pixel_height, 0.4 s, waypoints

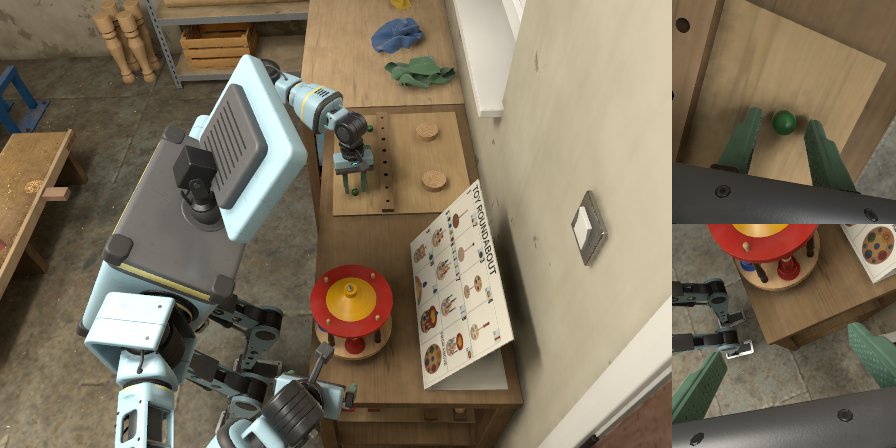R -87 935 362, 12 84 53, 97 1 -23, 110. L -16 1156 1053, 1 98 -17, -99 -1 -13, 40. Base. Camera 1190, -5 78 62, 100 6 0

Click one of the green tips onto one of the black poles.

R320383256 L354190022500500500500 B500500500
